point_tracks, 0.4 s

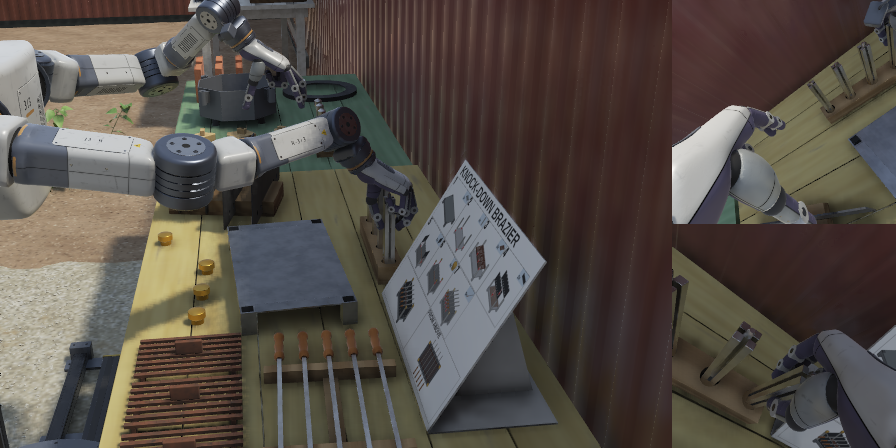R 104 -3 1553, 2 92 39, 99 -6 10, 18, tips 15 29 124, 24 62 126, 6 63 125, -10 40 66, -21 39 59. L -133 -259 1727, 1 92 39, -99 6 -11, 96, tips 15 12 123, 24 -105 124, 6 -106 125, -10 -40 66, -21 -39 60. Base. Camera 732, -2 -92 -39
0: (389.4, 162.2, 1.507)
1: (379.2, 222.0, 1.551)
2: (398.6, 220.8, 1.555)
3: (0.015, 0.029, 0.124)
4: (0.024, 0.062, 0.126)
5: (0.006, 0.063, 0.125)
6: (-0.010, 0.040, 0.066)
7: (-0.021, 0.039, 0.059)
10: (270.3, 45.9, 1.679)
11: (245.7, 103.5, 1.720)
12: (299.9, 101.0, 1.733)
13: (0.015, 0.012, 0.123)
14: (0.024, -0.105, 0.124)
15: (0.006, -0.106, 0.125)
16: (-0.010, -0.040, 0.066)
17: (-0.021, -0.039, 0.060)
base: (0.000, 0.000, 0.000)

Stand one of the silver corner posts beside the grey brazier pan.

0: (389.4, 156.6, 1.502)
1: (383.7, 216.4, 1.548)
2: (394.0, 215.8, 1.550)
3: (0.017, 0.050, 0.118)
4: (0.022, 0.050, 0.122)
5: (0.006, 0.054, 0.121)
6: (-0.010, 0.040, 0.061)
7: (-0.020, 0.040, 0.055)
10: (276.5, 49.0, 1.679)
11: (256.2, 106.3, 1.721)
12: (301.4, 104.2, 1.731)
13: (0.015, -0.001, 0.124)
14: (0.024, -0.090, 0.125)
15: (0.006, -0.093, 0.125)
17: (-0.022, -0.039, 0.060)
